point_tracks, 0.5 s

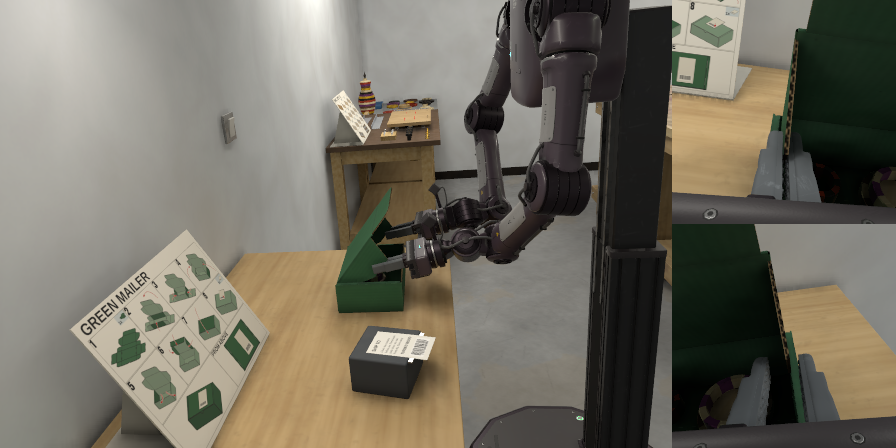R 147 24 1482, -93 24 27, 19 -31 93, 22. L 98 101 1285, -94 26 21, 10 -36 93, 2. Base. Camera 639, -11 -94 -33
0: (433.5, 221.3, 1.449)
1: (388.9, 234.6, 1.462)
2: (390.5, 229.5, 1.501)
10: (427.4, 253.8, 1.260)
11: (377.1, 264.4, 1.295)
12: (376.8, 268.5, 1.275)
base: (0.000, 0.000, 0.000)

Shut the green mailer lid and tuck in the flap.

0: (443.9, 200.9, 1.482)
1: (402.5, 219.7, 1.485)
2: (401.3, 213.8, 1.523)
10: (427.6, 253.8, 1.260)
11: (377.2, 264.6, 1.294)
12: (376.9, 268.4, 1.276)
